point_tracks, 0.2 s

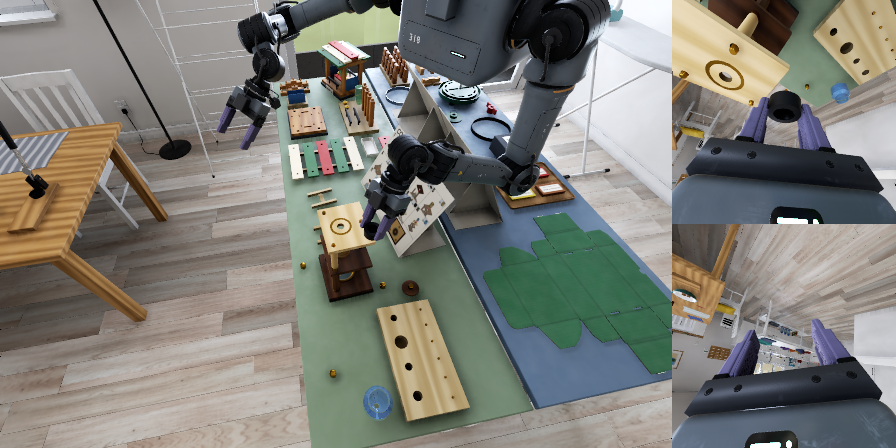R -282 -241 854, -54 79 30, 80 59 -13, 74. L 93 12 784, -29 78 55, 62 60 -51, 42. Base. Camera 974, -3 -62 -78
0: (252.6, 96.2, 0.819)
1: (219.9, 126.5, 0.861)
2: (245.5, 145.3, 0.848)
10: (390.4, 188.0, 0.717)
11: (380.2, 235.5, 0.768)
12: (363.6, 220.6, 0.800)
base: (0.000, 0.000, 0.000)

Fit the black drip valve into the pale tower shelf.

0: (252.5, 96.2, 0.819)
1: (220.0, 126.5, 0.861)
2: (245.5, 145.2, 0.849)
10: (371.4, 179.1, 0.739)
11: (359.1, 223.9, 0.793)
12: (347.6, 211.3, 0.821)
